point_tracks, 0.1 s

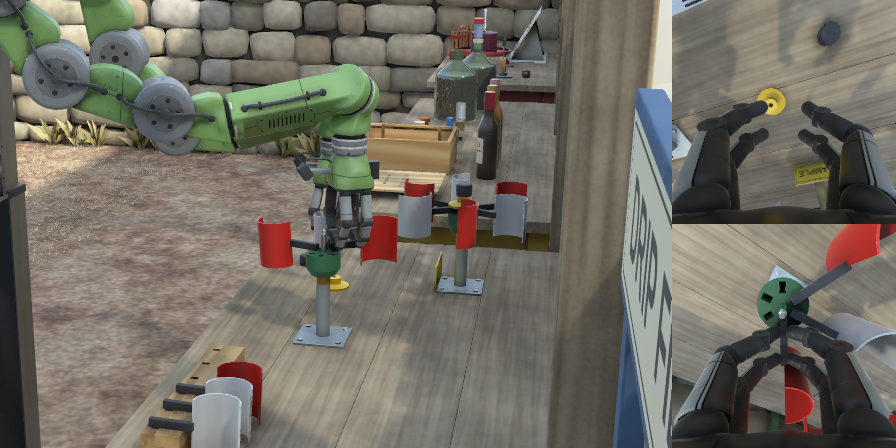R 20 26 1910, -2 96 26, -35 -25 90, 4, tips 18 -10 146, 18 10 146, -18 10 146, -18 -10 146. L -2 9 2201, -1 96 27, 49 -23 84, 37, tips 19 27 147, 18 -26 147, -18 -26 147, -18 26 146. Base. Camera 718, 1 -96 -27
0: (348.0, 169.6, 1.879)
1: (349.1, 240.2, 1.900)
2: (344.1, 236.5, 1.921)
3: (0.018, -0.010, 0.146)
4: (0.018, 0.010, 0.146)
5: (-0.018, 0.010, 0.146)
6: (-0.018, -0.010, 0.146)
10: (334.7, 167.9, 2.168)
11: (341.1, 224.1, 2.225)
12: (326.9, 230.9, 2.177)
13: (0.019, 0.027, 0.147)
14: (0.018, -0.026, 0.147)
15: (-0.018, -0.026, 0.147)
16: (-0.018, 0.026, 0.146)
base: (0.000, 0.000, 0.000)

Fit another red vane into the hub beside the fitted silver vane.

0: (348.2, 172.2, 1.879)
1: (349.1, 242.5, 1.902)
2: (345.0, 239.3, 1.920)
3: (0.018, -0.002, 0.143)
4: (0.018, -0.001, 0.141)
5: (-0.018, -0.002, 0.141)
6: (-0.018, 0.000, 0.141)
10: (334.7, 167.9, 2.168)
11: (341.1, 224.1, 2.225)
12: (326.9, 231.0, 2.177)
15: (-0.018, -0.027, 0.146)
